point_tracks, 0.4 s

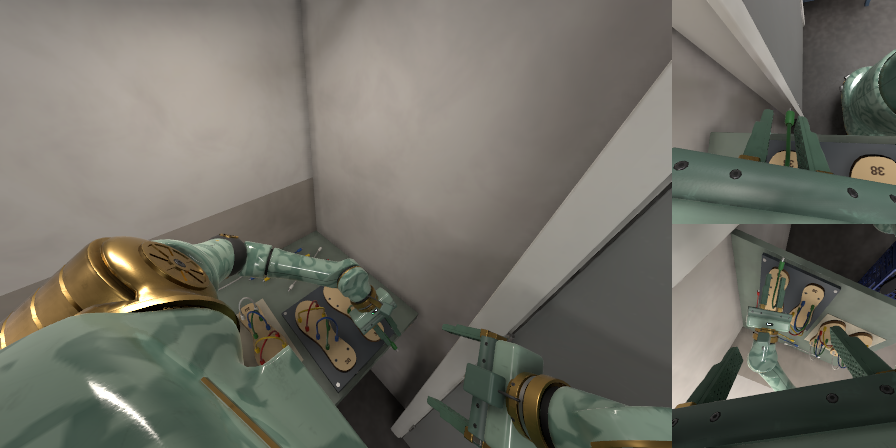R 175 226 358, -31 23 92, -37 86 -34, 100. L 148 299 601, 55 80 24, -79 59 -16, 26. Base. Head 46 39. Camera 707, 0 -78 -63
0: (526.7, 402.7, 0.248)
1: (451.5, 326.1, 0.379)
2: (436.0, 407.2, 0.338)
10: (367.0, 302.3, 0.572)
11: (383.6, 340.0, 0.597)
12: (396.5, 328.7, 0.604)
base: (0.000, 0.000, 0.000)
head: (0.799, 0.682)

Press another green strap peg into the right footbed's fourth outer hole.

10: (368.4, 301.8, 0.576)
11: (384.3, 340.6, 0.598)
12: (396.7, 328.9, 0.608)
